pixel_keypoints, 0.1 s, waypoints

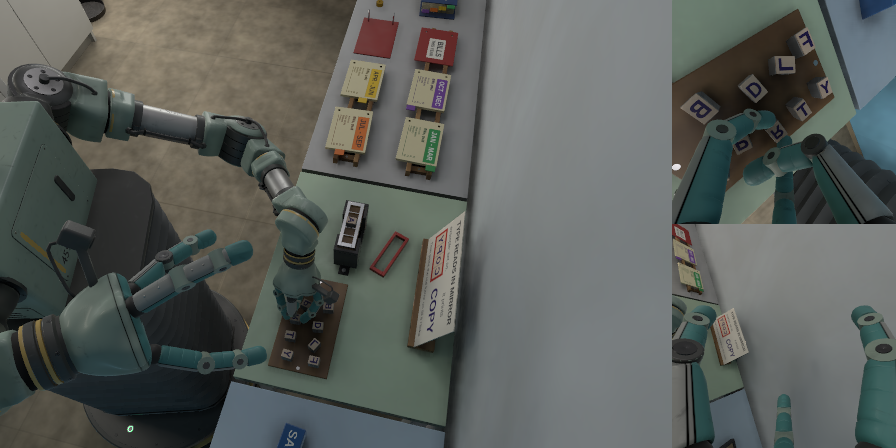R -106 60 466, 86 -31 42, 52 52 -68, 142, tips 0 -82 147, 71 41 147, -71 41 147. L -86 195 956, -10 84 53, -20 50 -84, 29, tips 0 -28 102, 17 -9 146, -17 -9 147. Camera 959, 0 -51 -86

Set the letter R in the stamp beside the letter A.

R269658500369522500427669500 L459558477457638484460620472t500500500i493500498m507500497
